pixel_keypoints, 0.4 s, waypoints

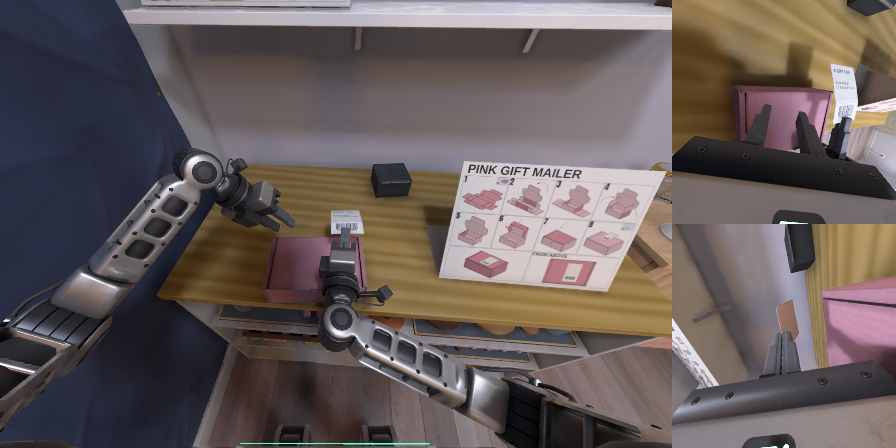R 22 23 513, 9 -69 72, 0 72 69, 0. L -126 0 526, 48 43 76, 88 -21 -43, 36. Base. Head 0 48. Camera 1346, 0 -67 -74

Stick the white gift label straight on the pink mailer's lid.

R476641412486554428487563430 L449466469476510513457498499 B500500500
